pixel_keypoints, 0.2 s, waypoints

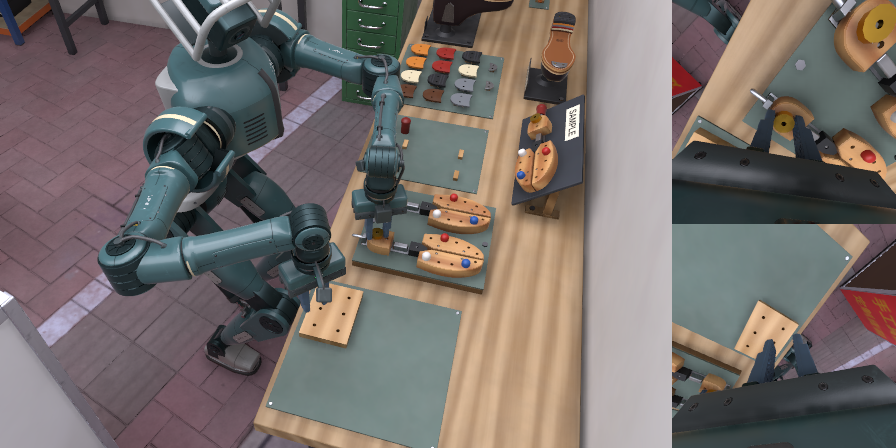R -41 145 1122, 1 67 74, -88 36 -32, 26. L 92 18 1333, 1 67 74, 98 -13 11, 27. Base. Camera 1058, -1 -67 -74

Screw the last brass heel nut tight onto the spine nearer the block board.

R475554500 L543455500553508502527515499 B500500500
